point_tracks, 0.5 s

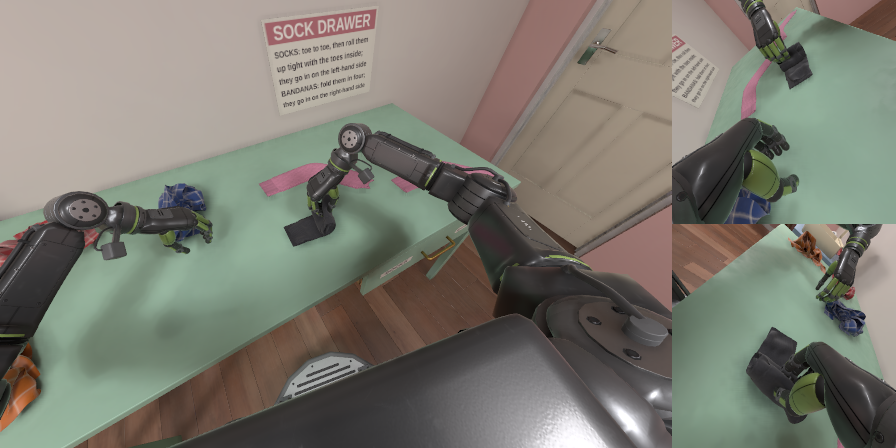R -28 -40 658, 10 58 81, -93 34 -13, 7, tips 16 38 123, 20 61 125, 5 59 125, -13 56 122, -28 56 109. L -363 51 581, 0 61 80, -76 52 -40, 38, tips 15 -20 124, 21 -73 125, 4 -73 126, -12 -73 122, -28 -76 109. Base. Head -18 52. Camera 723, 0 -61 -79
0: (319.2, 179.2, 0.561)
1: (329.8, 207.8, 0.660)
2: (321.2, 210.8, 0.657)
3: (0.016, 0.038, 0.123)
4: (0.020, 0.061, 0.125)
5: (0.005, 0.059, 0.125)
6: (-0.013, 0.056, 0.122)
7: (-0.028, 0.056, 0.109)
10: (167.9, 213.1, 0.486)
11: (183.8, 249.1, 0.570)
12: (206.2, 236.7, 0.593)
13: (0.015, -0.020, 0.124)
14: (0.021, -0.073, 0.125)
15: (0.004, -0.073, 0.126)
16: (-0.012, -0.073, 0.122)
17: (-0.028, -0.076, 0.109)
base: (0.000, 0.000, 0.000)
head: (-0.313, 0.908)

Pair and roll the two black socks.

0: (298.8, 184.8, 0.540)
1: (322.1, 206.8, 0.639)
2: (316.3, 210.7, 0.641)
3: (0.019, 0.067, 0.109)
4: (0.020, 0.042, 0.118)
5: (0.004, 0.048, 0.121)
6: (-0.013, 0.052, 0.121)
7: (-0.028, 0.055, 0.109)
10: (168.0, 213.2, 0.486)
11: (183.7, 249.2, 0.569)
12: (206.3, 236.7, 0.593)
13: (0.015, -0.021, 0.124)
15: (0.004, -0.074, 0.125)
